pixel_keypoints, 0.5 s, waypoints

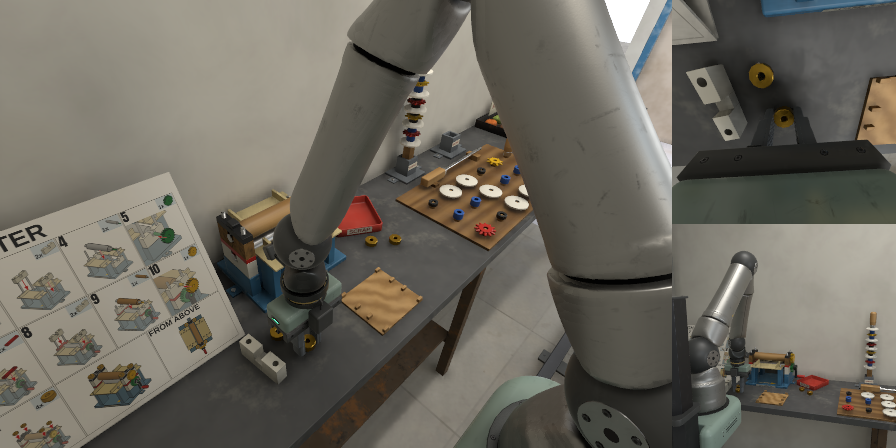R -48 196 635, -2 79 62, 72 -42 56, 25. Base. Camera 569, 2 -78 -62

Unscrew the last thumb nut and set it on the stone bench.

R468605507466681518475671496 B500500500
